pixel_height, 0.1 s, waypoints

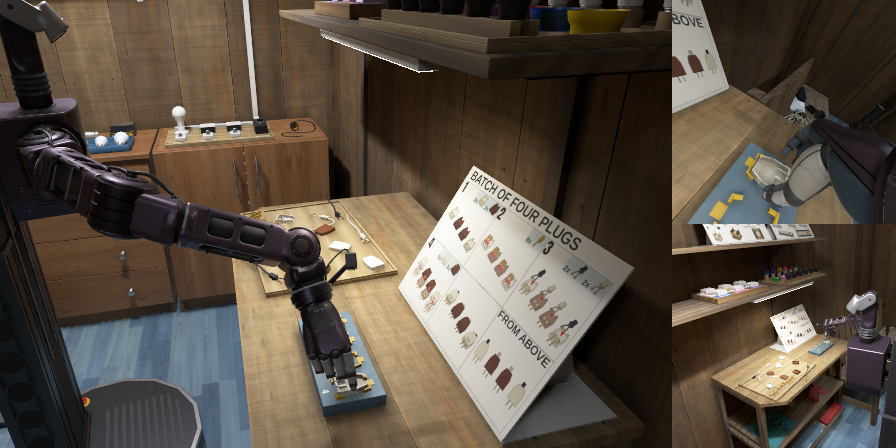R 8 532 602, 24 97 6, 22 0 -97, 28, tips 13 11 105, 13 67 105, 5 37 62, -8 34 55, -18 33 50. Base. Camera 587, -1 42 91, 100 2 0

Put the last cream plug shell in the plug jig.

R339340076494479498501t501500500i500500500m500500500r500500500l500500500 B499500501
